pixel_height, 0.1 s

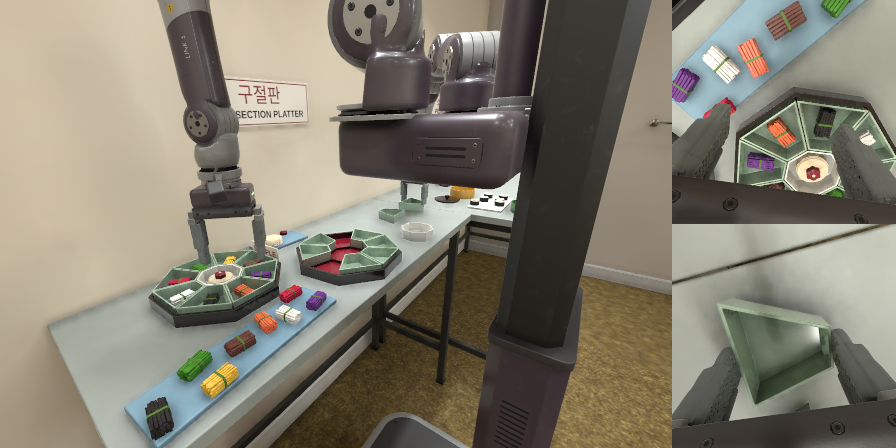R 308 327 1203, 1 100 1, 73 0 -68, 80. L -196 222 499, 0 100 0, -100 0 -8, 91. Base. Camera 372, -1 33 94, 100 4 0

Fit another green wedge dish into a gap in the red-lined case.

R412194067500501500494 L232252150 B500500500
